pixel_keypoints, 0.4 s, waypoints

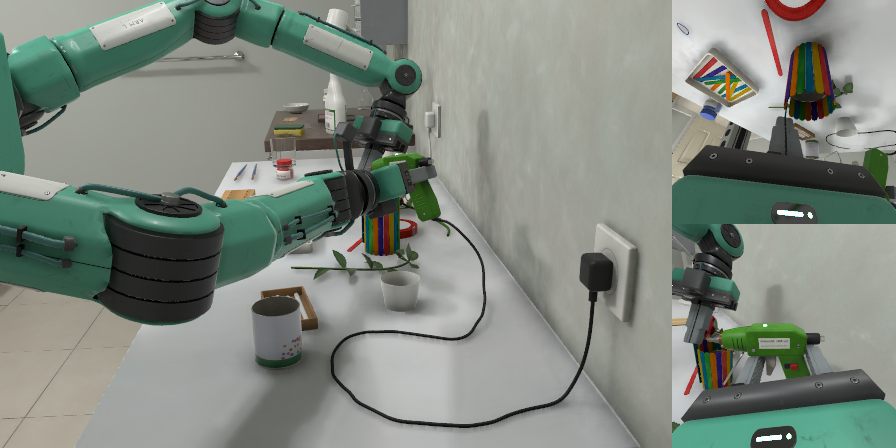R 126 -76 1068, 69 -21 69, 67 -19 -72, 55. L 50 -80 1237, -35 93 -11, 73 19 -66, 1. Base. Camera 438, -4 -95 -30

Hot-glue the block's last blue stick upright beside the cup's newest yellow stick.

R528448500 L546349503529438504522436501 B500500500
